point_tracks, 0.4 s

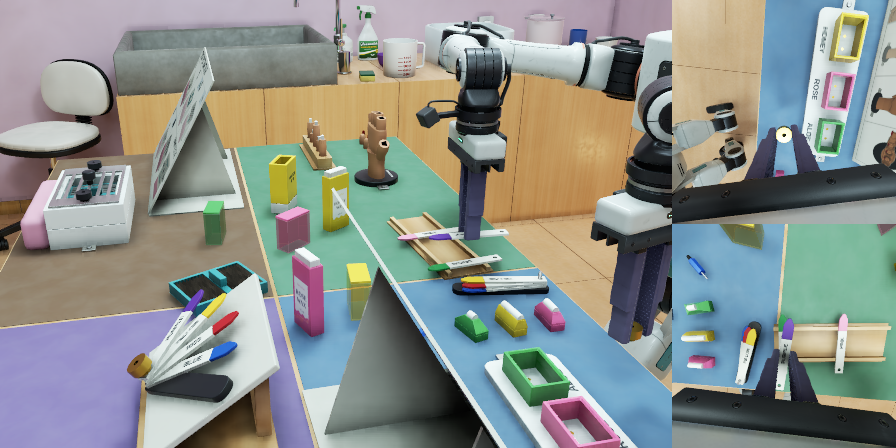R 217 8 1104, 1 92 40, -16 -39 91, 17. L 346 120 795, 1 92 40, -89 18 -41, 25. Base. Camera 1342, -1 -92 -40
0: (473.4, 157.6, 1.056)
1: (472.1, 232.5, 1.087)
2: (464.5, 223.5, 1.121)
10: (648.1, 232.2, 0.747)
11: (616.1, 330.3, 0.786)
12: (643.8, 320.8, 0.804)
base: (0.000, 0.000, 0.000)

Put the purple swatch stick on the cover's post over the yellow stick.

0: (498.7, 180.0, 1.006)
1: (493.1, 255.6, 1.045)
2: (491.6, 250.0, 1.063)
10: (648.4, 232.3, 0.747)
11: (623.9, 327.6, 0.791)
12: (636.4, 323.3, 0.799)
